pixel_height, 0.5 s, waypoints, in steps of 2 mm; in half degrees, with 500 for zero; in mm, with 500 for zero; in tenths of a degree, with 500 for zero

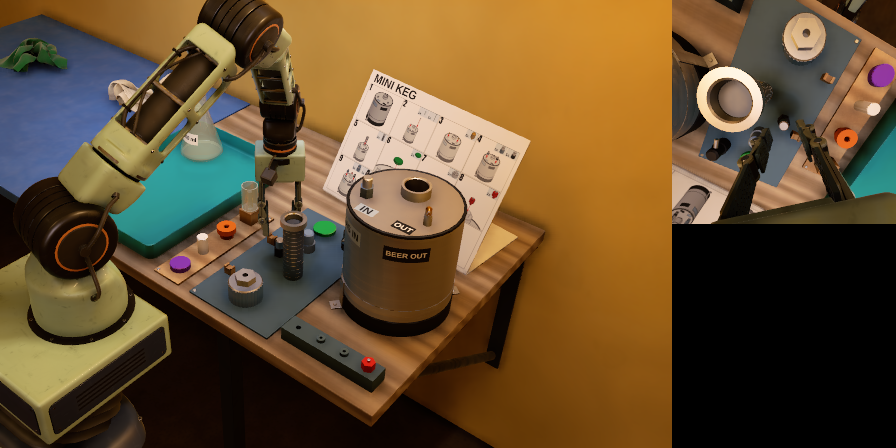R -70 950 1268, 0 100 0, -100 0 -7, 44. Base. Camera 1813, 3 60 80, 100 -5 0

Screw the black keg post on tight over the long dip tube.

R279243407500501500490 B500500500
